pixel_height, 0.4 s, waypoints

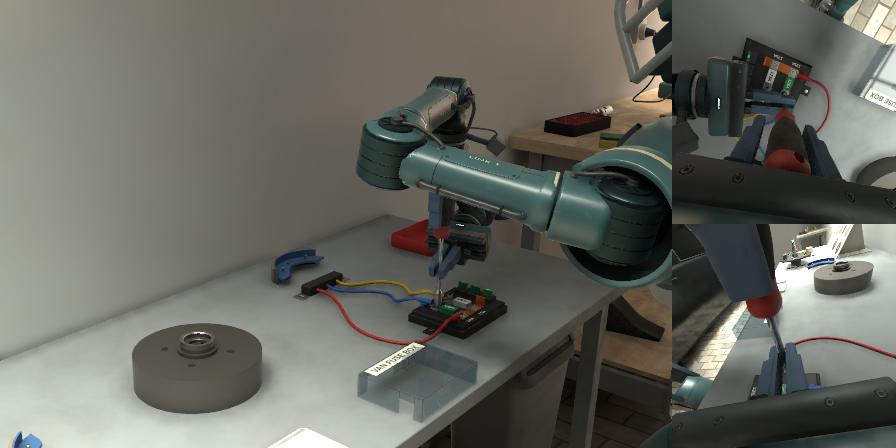R 192 552 1436, -46 30 -84, -88 0 48, 6. L 192 456 1441, 1 100 0, -50 0 -87, 46. Base. Camera 652, 1 31 95, 100 -2 0

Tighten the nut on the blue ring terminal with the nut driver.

R438268100500500500501 L441216195499391500500 B500500500
